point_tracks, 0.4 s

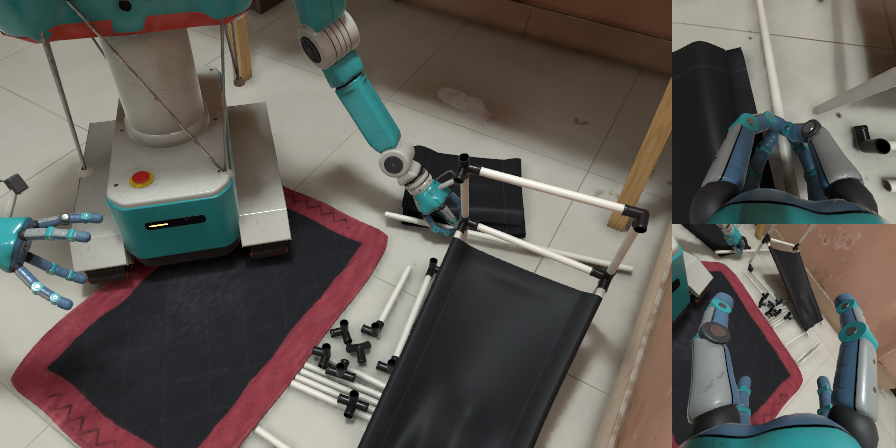R -381 52 818, 92 27 30, -6 84 -54, 126, tips 0 -73 123, 72 0 123, 0 72 123, -72 0 123. L 273 7 1233, 67 70 25, 12 23 -97, 2, tips 0 -1 119, 7 0 118, 0 -16 122, -11 0 121. Camera 947, -1 -69 -73
0: (-9.2, 237.3, 0.781)
1: (94.4, 217.3, 0.857)
2: (63.4, 302.8, 0.778)
3: (0.000, -0.073, 0.123)
4: (0.072, 0.000, 0.123)
5: (0.000, 0.072, 0.123)
6: (-0.072, 0.000, 0.123)
10: (423.1, 187.6, 1.203)
11: (458.0, 227.2, 1.222)
12: (454.8, 224.9, 1.243)
13: (0.000, -0.001, 0.119)
14: (0.007, 0.000, 0.118)
15: (0.000, -0.016, 0.122)
16: (-0.011, 0.000, 0.121)

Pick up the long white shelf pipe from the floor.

0: (-9.2, 237.3, 0.781)
1: (94.4, 217.3, 0.857)
2: (63.3, 302.8, 0.778)
10: (421.0, 169.3, 1.177)
11: (461.5, 207.7, 1.180)
12: (458.9, 207.1, 1.200)
13: (0.000, -0.016, 0.107)
14: (-0.012, 0.000, 0.104)
15: (0.000, 0.013, 0.102)
16: (0.013, 0.000, 0.103)
